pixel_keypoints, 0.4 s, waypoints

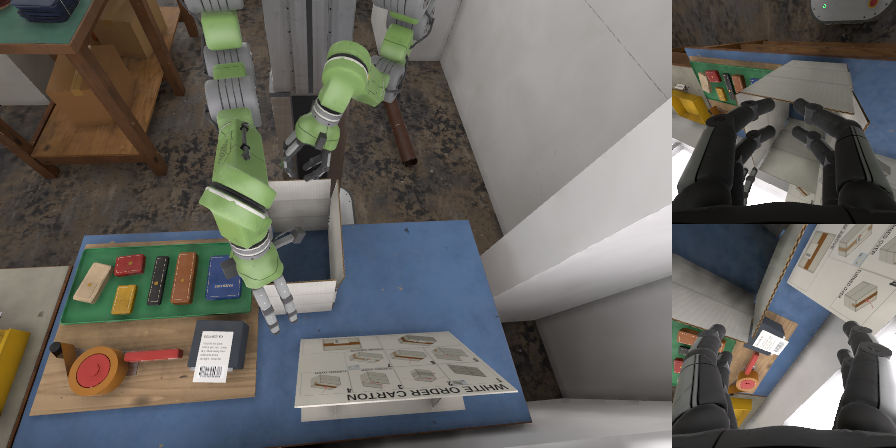R -136 128 592, -4 64 76, 58 64 -51, 126, tips 18 -74 147, 18 74 146, -18 75 146, -18 -74 147. L -85 -130 736, -41 58 70, 90 17 39, 20, tips 19 18 147, 18 -18 147, -18 -18 146, -18 18 147. Base. Camera 1713, 5 -47 -88

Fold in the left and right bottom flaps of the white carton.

R423578456426580474440683450t500500500i500500500m500500500r500500499 L476345535462406529445397520t500500500i500500500m500500500r500501500 B500500500
